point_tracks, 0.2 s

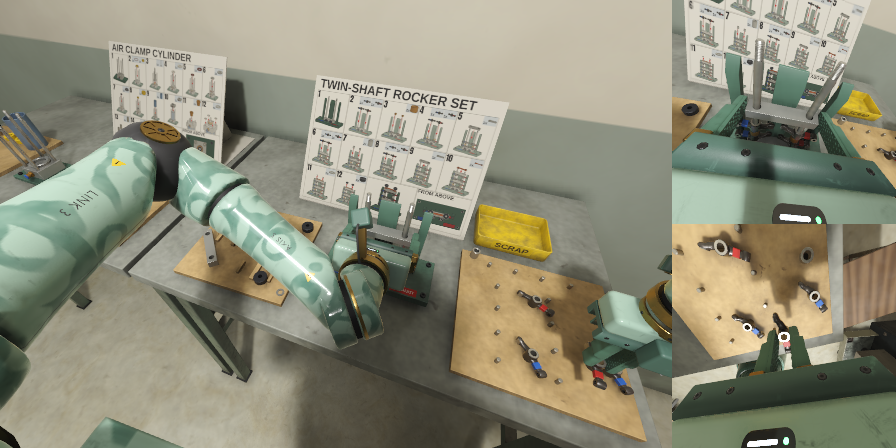R 379 193 417, 0 69 72, 92 28 -27, 16. L 86 16 524, 34 -41 85, 94 25 -25, 98. Base. Camera 523, 0 -69 -72
0: (671.0, 320.4, 0.330)
1: (586.8, 353.7, 0.421)
2: (616.6, 364.0, 0.412)
10: (366.9, 267.8, 0.422)
11: (416.1, 240.7, 0.510)
12: (352.0, 223.6, 0.539)
base: (0.000, 0.000, 0.000)

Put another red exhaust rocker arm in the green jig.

0: (671.2, 320.6, 0.330)
1: (589.8, 354.8, 0.421)
2: (613.7, 363.0, 0.413)
10: (365.7, 276.7, 0.437)
11: (412.8, 249.2, 0.525)
12: (352.6, 232.2, 0.554)
